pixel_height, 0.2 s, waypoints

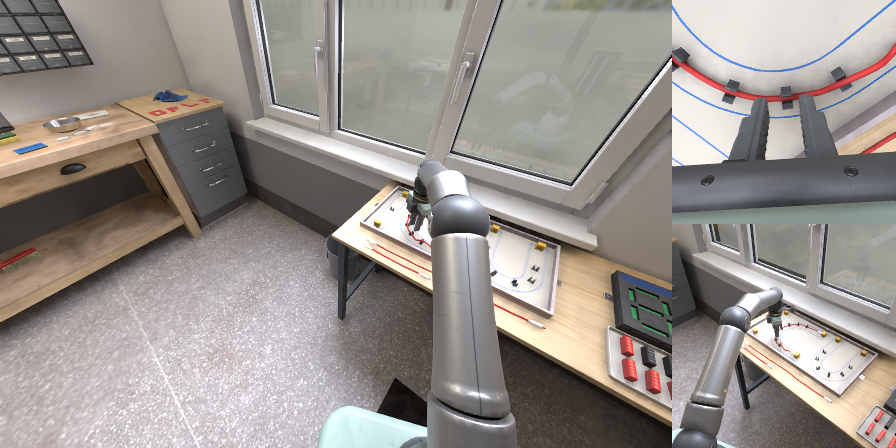R 294 603 661, 0 100 0, 27 0 -96, 24. Base. Camera 658, 0 67 74, 100 0 0

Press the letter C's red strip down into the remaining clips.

R408217049501550501490 B500500500
